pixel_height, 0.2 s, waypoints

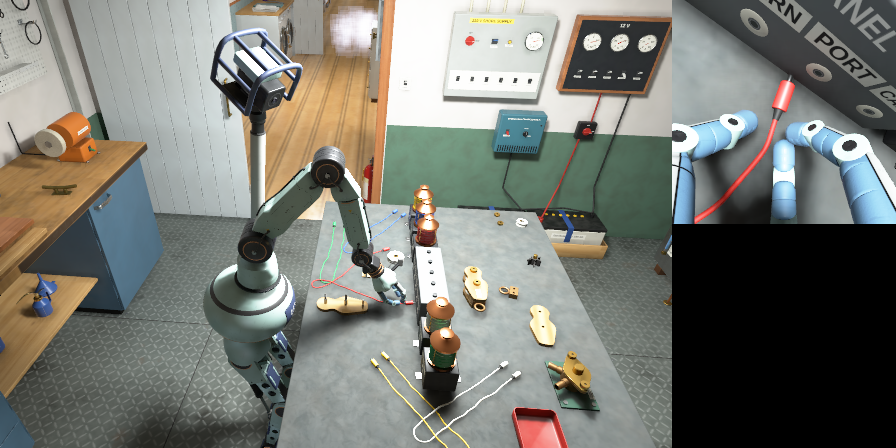R 244 1163 1204, 57 82 -6, -1 -6 -100, 19, tips 0 -32 146, 9 5 147, -9 5 147. Base. Camera 1196, 1 57 82, 100 -1 0

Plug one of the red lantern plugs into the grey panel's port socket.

R400298039500490501499t500500500i500500500m500500500 B500500500
